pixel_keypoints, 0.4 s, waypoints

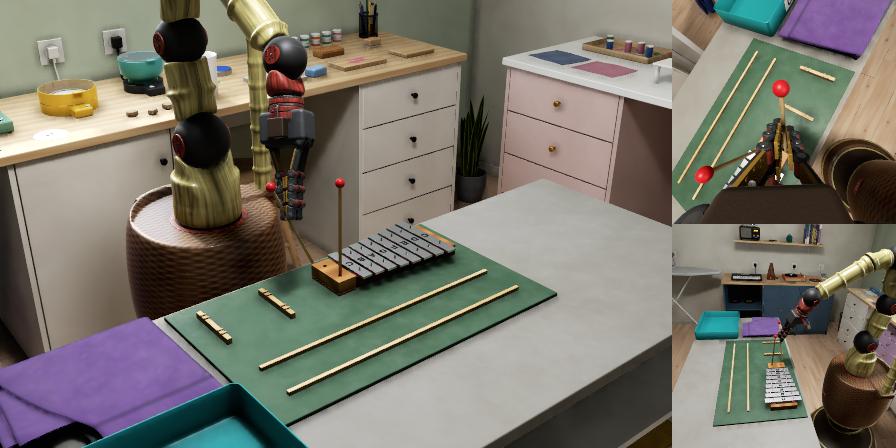R -84 -25 1475, 3 100 -4, -91 5 41, 5. Base. Camera 789, -1 -90 -44

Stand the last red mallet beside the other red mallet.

R490370543487457522477456518 B500500500
